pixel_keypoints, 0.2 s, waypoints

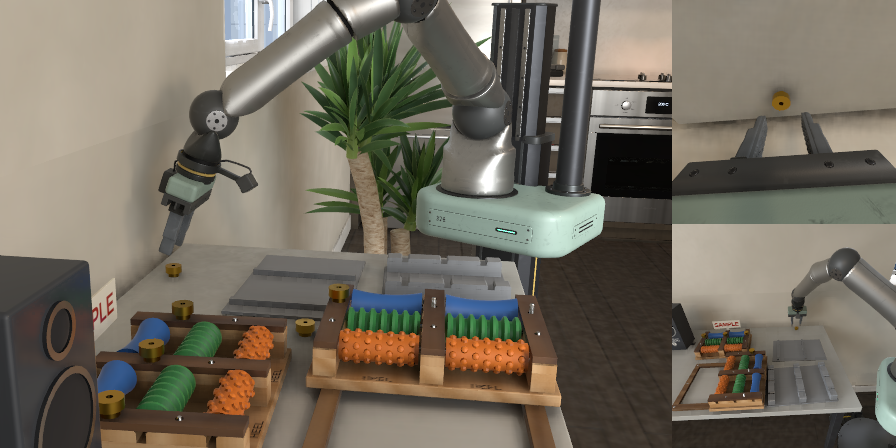R -268 29 1232, -35 89 28, -13 25 -96, 42. Base. Camera 409, 2 -97 -26

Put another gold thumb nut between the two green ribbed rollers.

R359429500343521500330536500 B500500500
